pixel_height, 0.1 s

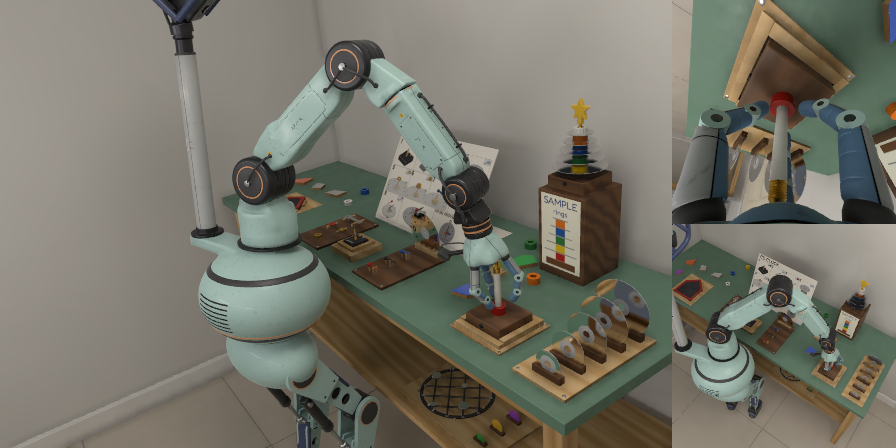R 252 675 1088, 20 97 -12, 81 -9 57, 40, tips 0 -28 147, 24 14 146, -24 14 147. Base. Camera 742, -6 39 92, 99 15 0

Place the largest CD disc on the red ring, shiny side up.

R497292077500500500499t500500500i500500500m500500500 B500500500
